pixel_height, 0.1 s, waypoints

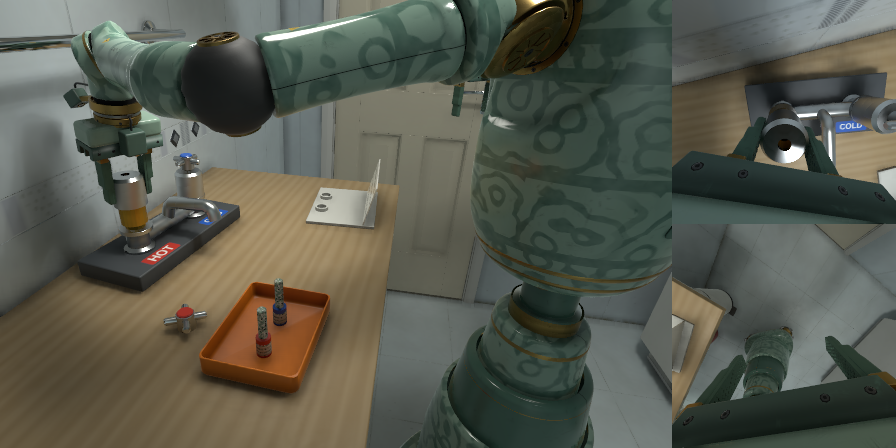R 361 206 1094, 0 100 0, 81 0 58, 110. L -334 268 629, -10 99 8, 61 0 80, 50. Base. Camera 409, 2 45 89, 100 -3 0

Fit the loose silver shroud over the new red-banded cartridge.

R471108203 L132211101500500500490 B501501500
